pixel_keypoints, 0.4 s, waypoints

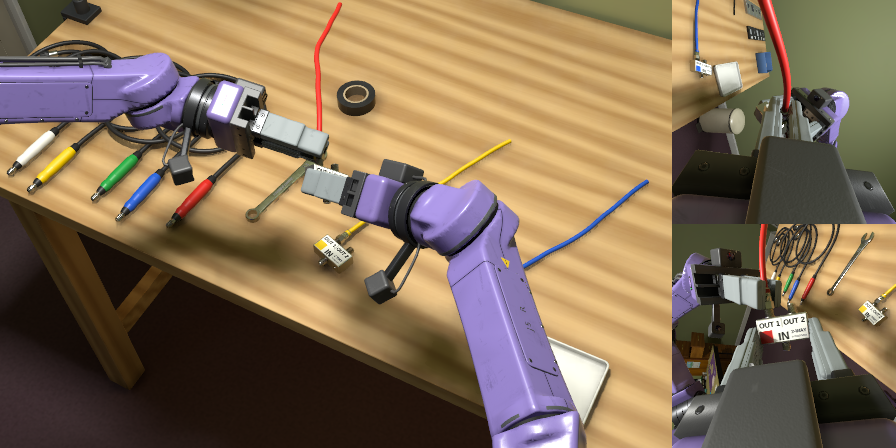R -3 -40 1059, -65 -21 73, 71 20 68, 54. L -23 -90 1073, 94 32 -10, 0 -30 -95, 11. Camera 1865, -8 -61 -79

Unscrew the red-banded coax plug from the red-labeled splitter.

R570474500476437505517455498 L394297444487373502475384495
